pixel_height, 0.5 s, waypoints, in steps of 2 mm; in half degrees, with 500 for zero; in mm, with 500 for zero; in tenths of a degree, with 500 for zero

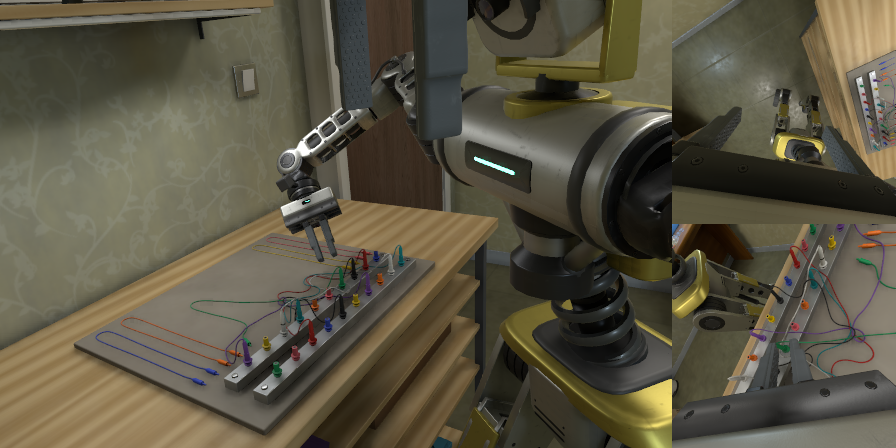R -59 411 923, 26 68 -68, -95 30 -6, 17. L 27 44 308, 0 100 0, -29 0 96, 110. Base. Camera 1312, -3 36 93, 100 10 0

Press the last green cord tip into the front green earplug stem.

R301260454538560428500 L389100634 B501500500
